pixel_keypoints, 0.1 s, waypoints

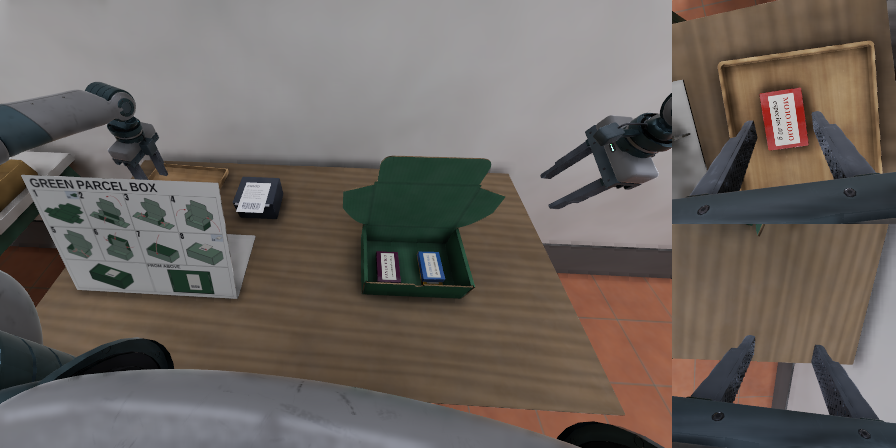R 512 -82 599, -6 36 93, 5 -93 36, 70. L -562 -136 795, -17 56 81, 10 -81 58, 68. Base. Head 9 54. Camera 640, 0 -58 -81

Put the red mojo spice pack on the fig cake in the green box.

R768402500720473500710422500 L307397523 B500500500 E500500
